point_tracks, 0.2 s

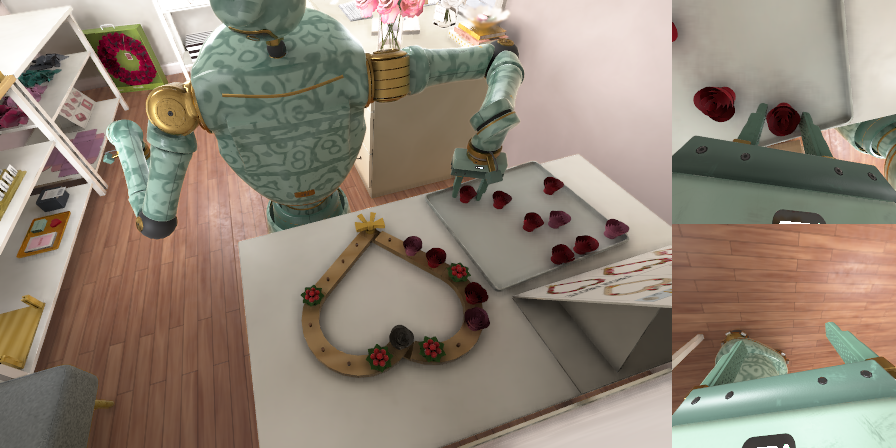R -612 -152 1084, -3 51 86, -51 -75 42, 110. L 332 -77 800, 6 63 78, -97 -15 19, 46. Base. Camera 1398, -6 -64 -77
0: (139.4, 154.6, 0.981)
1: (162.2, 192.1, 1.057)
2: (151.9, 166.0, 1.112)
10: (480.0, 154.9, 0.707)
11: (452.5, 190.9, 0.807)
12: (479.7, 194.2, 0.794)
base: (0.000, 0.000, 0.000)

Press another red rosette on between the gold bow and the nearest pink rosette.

0: (139.4, 154.6, 0.981)
1: (162.2, 192.2, 1.057)
2: (151.8, 166.0, 1.112)
10: (482.6, 147.5, 0.692)
11: (456.6, 185.5, 0.790)
12: (479.4, 188.1, 0.779)
